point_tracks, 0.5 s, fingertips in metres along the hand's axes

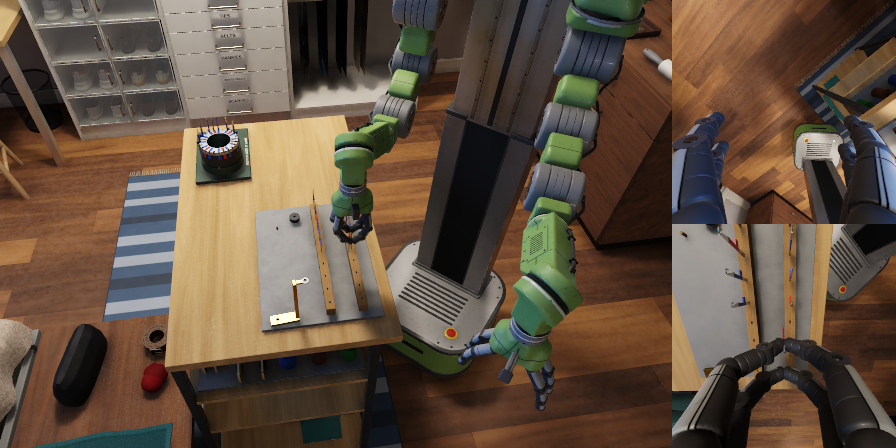R 36 24 1237, 0 68 73, 99 -11 10, 0, tips 18 -5 145, 18 6 146, -18 4 145, -18 -5 145. L 306 271 933, 0 68 74, -82 -43 39, 126, tips 18 74 147, 18 -74 147, -18 -74 147, -18 74 147. Base. Camera 1908, 0 -68 -74
0: (351.4, 197.0, 1.149)
1: (346.1, 233.3, 1.236)
2: (354.3, 232.4, 1.238)
3 thumb: (0.018, -0.005, 0.145)
4 index: (0.018, 0.006, 0.146)
5 middle: (-0.018, 0.004, 0.145)
6 ring: (-0.018, -0.005, 0.145)
10: (521.7, 338.7, 0.845)
11: (466.8, 351.4, 0.962)
12: (543.1, 394.8, 0.905)
13 thumb: (0.018, 0.074, 0.147)
14 index: (0.018, -0.074, 0.147)
15 middle: (-0.018, -0.074, 0.147)
16 ring: (-0.018, 0.074, 0.147)
base: (0.000, 0.000, 0.000)

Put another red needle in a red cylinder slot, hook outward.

0: (292.5, 173.9, 1.149)
1: (291.7, 212.6, 1.234)
2: (299.6, 210.2, 1.240)
3 thumb: (0.019, 0.019, 0.130)
4 index: (0.018, -0.030, 0.121)
5 middle: (-0.018, -0.029, 0.120)
6 ring: (-0.018, 0.029, 0.120)
10: (521.4, 339.1, 0.845)
11: (466.5, 351.7, 0.962)
12: (542.7, 395.1, 0.905)
